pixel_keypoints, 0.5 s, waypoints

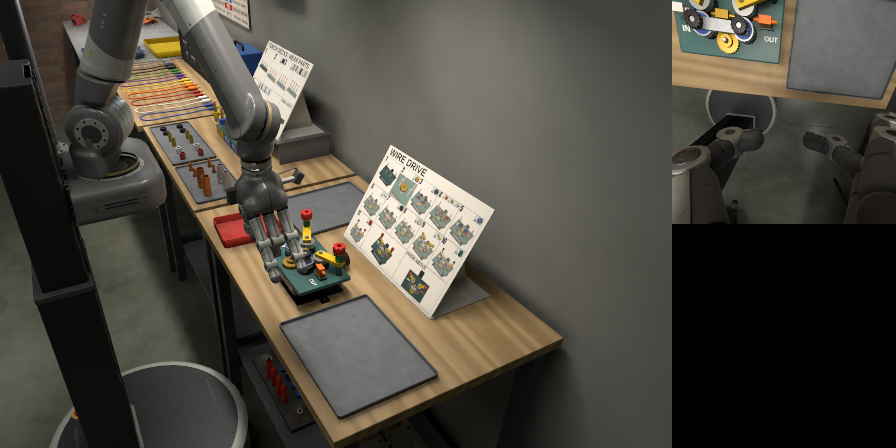R -153 47 1129, 0 85 52, 52 45 -72, 45, tips 0 -36 158, 30 117 164, 0 33 160, -30 123 159. Base. Camera 863, 1 -85 -52

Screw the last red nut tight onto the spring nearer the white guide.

R410471444403539446426560449t500500500i500508494m500500500r500503498 B500500500
